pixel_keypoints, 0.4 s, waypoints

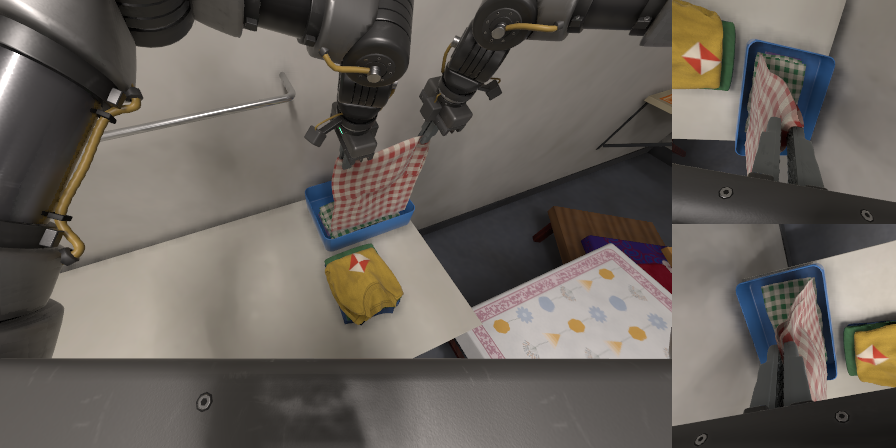R 216 -213 602, -10 33 94, 35 89 -28, 3. L 21 -141 554, -10 34 94, -35 -89 28, 8. Base. Head 0 56. Camera 760, 0 -56 -83

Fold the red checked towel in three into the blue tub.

R613308499584361501590376498 L517347500507399498510410501 B499500500
